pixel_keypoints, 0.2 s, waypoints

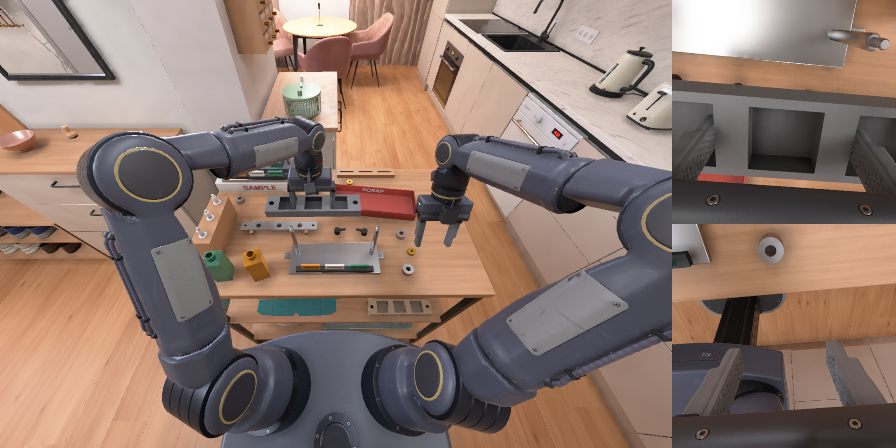R 247 44 571, -1 85 53, 100 1 1, 66. L -67 -60 672, 0 60 80, -100 1 -1, 99. Base. Head 0 53. Camera 683, 0 -61 -80

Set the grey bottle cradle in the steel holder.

R641461456605522485639521484 L484426430467475440505474440 B500500500 E501500
